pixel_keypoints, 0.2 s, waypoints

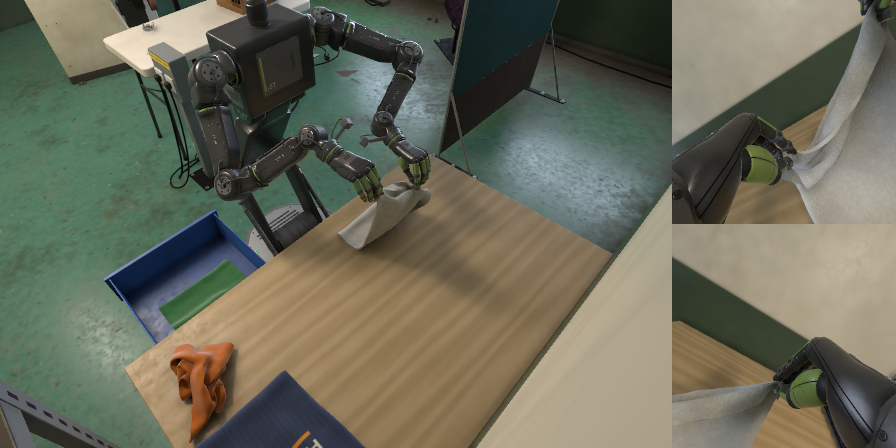R 107 -84 1092, 52 75 41, 54 8 -84, 0, tips 15 39 125, 22 53 126, 5 52 126, -13 47 122, -28 49 109. L 249 -123 1274, 30 91 30, -55 -10 83, 0, tips 15 -44 123, 26 -54 126, 5 -45 123, -12 -47 122, -28 -49 109. Base. Camera 1849, -5 -65 -76

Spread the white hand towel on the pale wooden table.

R521407501542461501546462501t504536482i497477490m500490495r500500500l500500500 L573391502580446502585447502t504473484i493518491m500505496r500499500l500500500 B500500500
